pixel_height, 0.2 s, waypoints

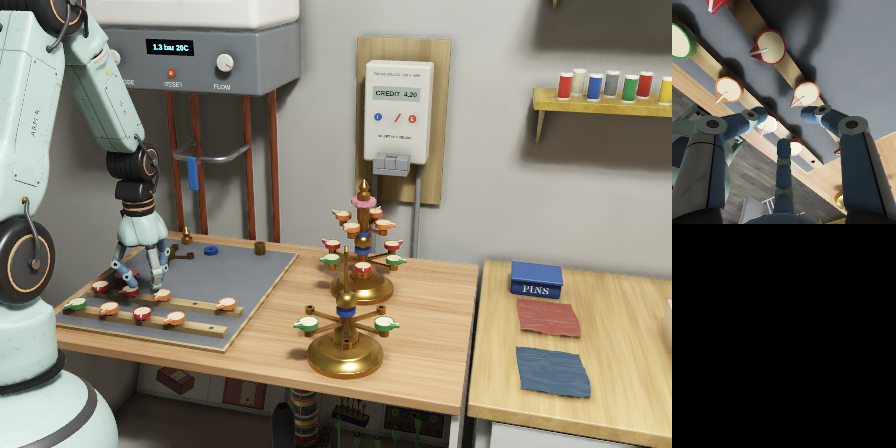R -377 592 1151, 1 100 -1, 100 -1 10, 44, tips 0 -30 146, 26 15 147, -26 15 147. Base. Camera 676, 0 38 93, 100 0 0

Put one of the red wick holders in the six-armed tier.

R129271076501492501501t500501500i499500500m500500500 B501500500
